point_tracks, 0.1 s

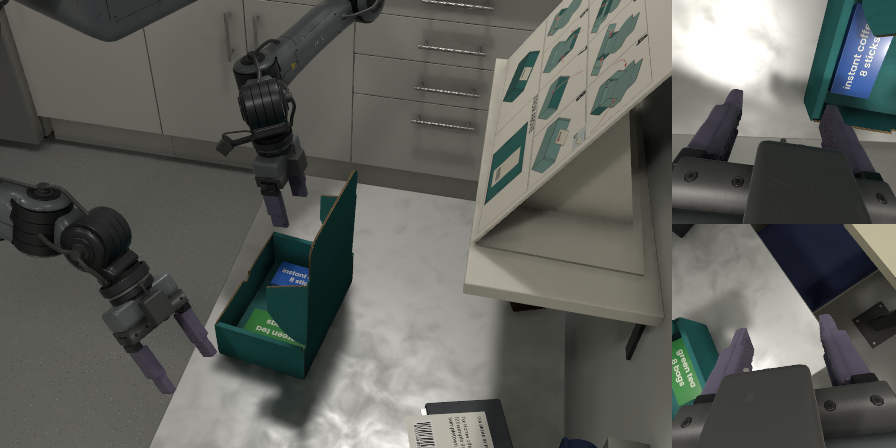R -204 193 1015, 51 83 24, -61 54 -59, 66. L -82 -34 1330, 16 76 62, -35 64 -69, 77. Base. Camera 990, 1 -73 -68
0: (134.3, 293.6, 0.987)
1: (207.1, 345.0, 1.041)
2: (161.0, 386.2, 0.990)
10: (274.3, 148.0, 1.255)
11: (277.9, 221.2, 1.297)
12: (299.1, 187.4, 1.363)
base: (0.000, 0.000, 0.000)

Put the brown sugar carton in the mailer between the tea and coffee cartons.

0: (134.0, 293.6, 0.987)
1: (206.8, 345.1, 1.041)
2: (160.6, 386.2, 0.990)
10: (286.9, 139.7, 1.277)
11: (290.1, 211.8, 1.319)
12: (310.3, 178.9, 1.386)
